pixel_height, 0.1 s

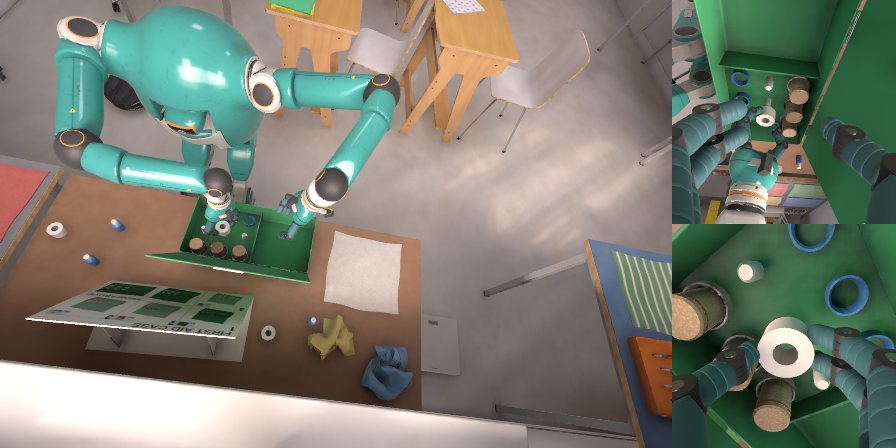R -188 931 412, -7 99 -7, 60 10 79, 34, tips 0 -25 145, 12 25 146, -12 25 147. L -1 777 372, -41 91 1, -3 0 -100, 56, tips 0 37 146, 12 -36 147, -12 -36 147. Base. Camera 1028, 17 89 43, 98 -18 0

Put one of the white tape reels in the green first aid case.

R221227092500500500485t500510497i500492498m500492498 L283221250t500500500i500500500m500500500 B500500500
